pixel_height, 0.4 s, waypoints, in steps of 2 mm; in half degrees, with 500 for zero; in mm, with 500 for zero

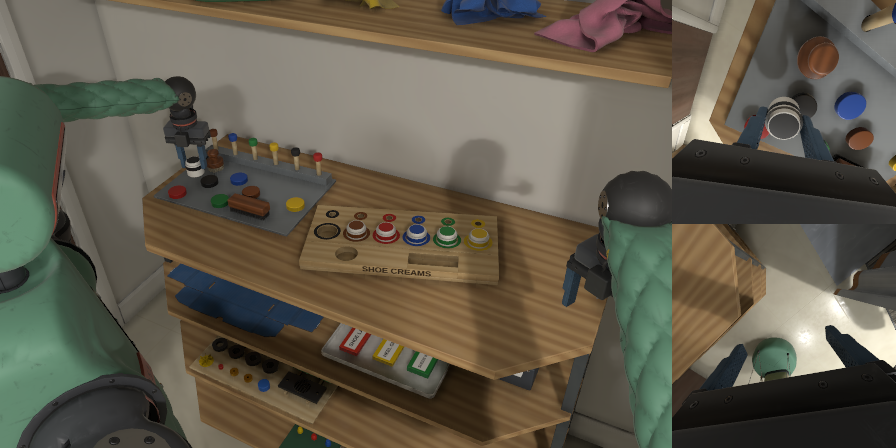R 355 693 646, 0 100 0, 55 0 -84, 110. L -438 899 1477, 0 100 0, 98 0 -18, 46. Camera 1773, -3 61 79, 100 5 0

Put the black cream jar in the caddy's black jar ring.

R602320540 L229168451500500500494
